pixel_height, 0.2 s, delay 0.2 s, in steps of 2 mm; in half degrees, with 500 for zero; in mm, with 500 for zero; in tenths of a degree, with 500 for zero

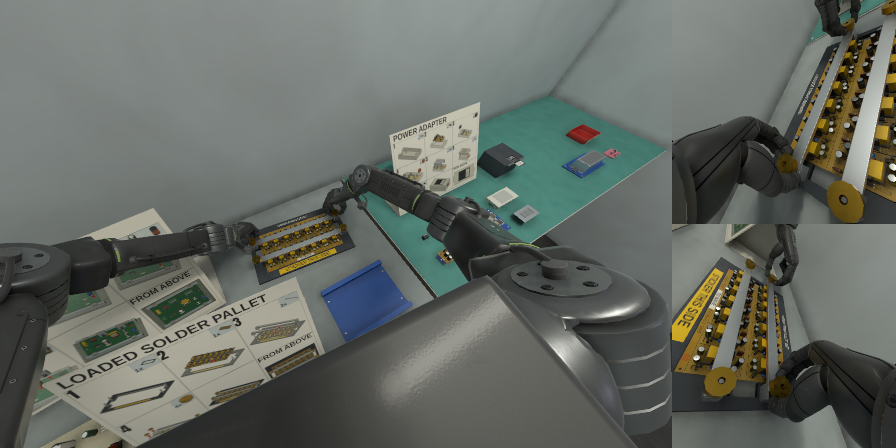R -2 652 495, 0 100 0, -99 0 12, 22, tips 12 22 104, 19 56 104, 5 56 104, -8 34 54, -18 33 49. L -278 651 371, 0 100 0, -15 0 -99, 23, tips 13 -21 104, 20 -56 105, 5 -58 105, -8 -35 48, -18 -33 43. Base. Camera 1499, 0 83 56, 100 0 0

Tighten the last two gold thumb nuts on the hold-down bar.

R334212423500551499484t502509498i500497500m500497499r500500497l501500497 L252241424500404500510t500505500i500495500m500496500r500501505l500501505 B500500500
